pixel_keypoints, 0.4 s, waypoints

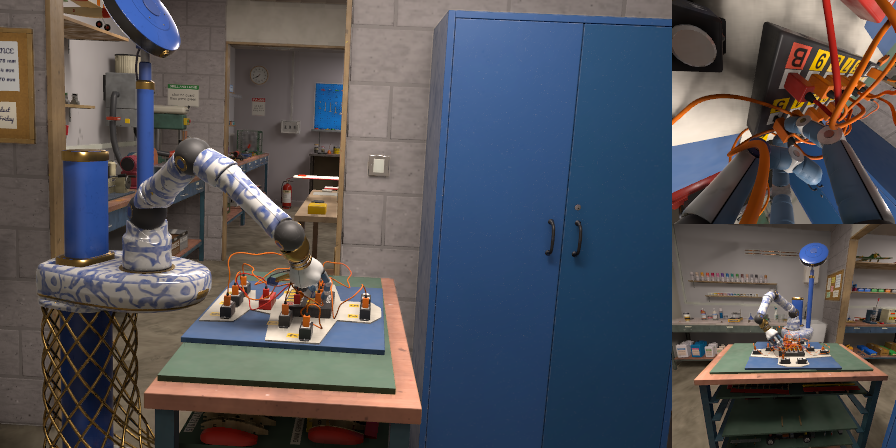R -53 193 1760, 24 66 72, 26 -75 60, 22, tips 0 29 103, 11 3 147, -17 4 150. Base. Camera 555, 4 -99 -15

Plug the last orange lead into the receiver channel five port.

R467574501477620503481607498t500500501i488497494m513498495 B500500500
